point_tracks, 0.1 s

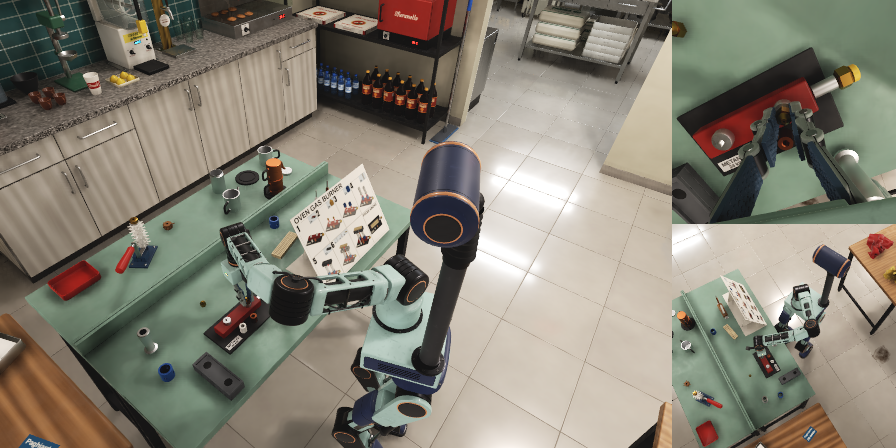R -294 242 1419, -1 74 67, 75 -44 50, 16. Base. Camera 1199, 1 -75 -66
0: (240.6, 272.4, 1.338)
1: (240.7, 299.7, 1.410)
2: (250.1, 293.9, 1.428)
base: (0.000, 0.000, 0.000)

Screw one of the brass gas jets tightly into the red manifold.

0: (241.3, 272.2, 1.339)
1: (243.5, 298.2, 1.414)
2: (248.8, 295.0, 1.424)
